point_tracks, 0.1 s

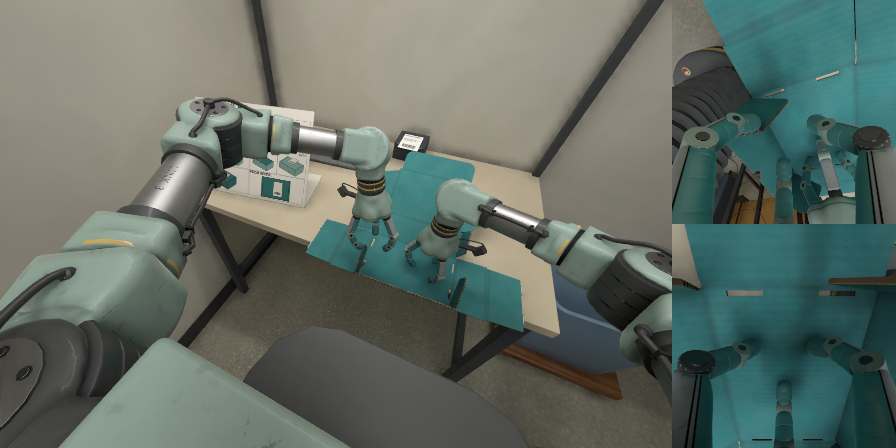R 242 114 684, 0 69 73, -80 43 -41, 55, tips 0 -36 147, 31 18 147, -30 18 146. L 95 41 645, 12 78 61, 24 -62 75, 55, tips 0 35 147, 31 -18 147, -31 -18 146. Base. Camera 593, 0 -69 -73
0: (438.9, 236.4, 0.597)
1: (434.7, 258.8, 0.699)
2: (416.1, 272.9, 0.668)
3: (0.000, -0.036, 0.147)
4: (0.031, 0.018, 0.147)
5: (-0.030, 0.018, 0.146)
10: (371.0, 199.3, 0.571)
11: (374.5, 229.7, 0.673)
12: (370.6, 249.8, 0.617)
13: (0.000, 0.035, 0.147)
14: (0.031, -0.018, 0.147)
15: (-0.031, -0.018, 0.146)
base: (0.000, 0.000, 0.000)

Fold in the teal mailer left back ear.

0: (437.5, 240.8, 0.607)
1: (434.6, 261.6, 0.710)
2: (414.4, 276.9, 0.677)
3: (0.000, -0.037, 0.148)
4: (0.031, 0.017, 0.148)
5: (-0.040, 0.021, 0.148)
10: (371.5, 194.9, 0.567)
11: (375.1, 225.9, 0.669)
12: (372.3, 246.0, 0.612)
13: (0.000, 0.036, 0.146)
14: (0.030, -0.019, 0.147)
15: (-0.031, -0.018, 0.147)
